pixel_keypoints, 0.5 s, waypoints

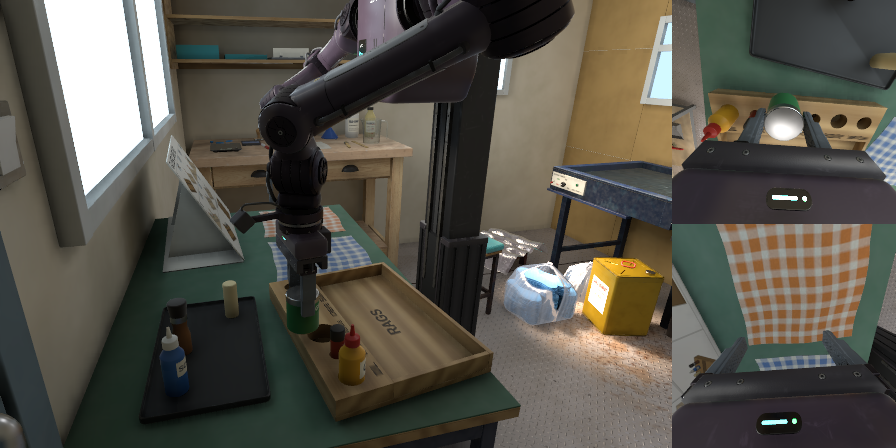R -130 -79 1256, 0 94 34, 98 -7 20, 110. L -55 118 673, -1 94 34, -39 -32 87, 52. Base. Camera 460, 0 -94 -35

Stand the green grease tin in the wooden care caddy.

R454399500 L484510533479600523492625541 B500500500
